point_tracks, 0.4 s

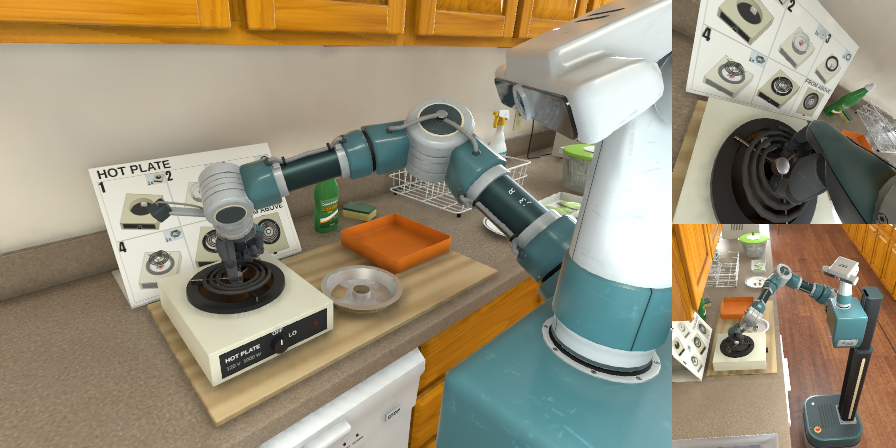R -187 96 755, 0 92 40, -13 -39 91, 15, tips 15 26 124, 15 68 126, 6 44 74, -10 40 66, -22 39 60. Base. Camera 493, 0 -92 -40
0: (228.1, 215.1, 0.707)
1: (234.0, 279.5, 0.739)
2: (235.9, 269.9, 0.771)
3: (0.015, 0.026, 0.124)
4: (0.015, 0.068, 0.126)
5: (0.006, 0.044, 0.074)
6: (-0.010, 0.040, 0.066)
7: (-0.022, 0.039, 0.060)
base: (0.000, 0.000, 0.000)

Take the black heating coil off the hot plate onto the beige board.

0: (228.5, 215.6, 0.706)
1: (234.8, 277.9, 0.745)
2: (235.9, 272.4, 0.763)
3: (0.015, 0.036, 0.124)
4: (0.015, 0.062, 0.125)
7: (-0.021, 0.040, 0.059)
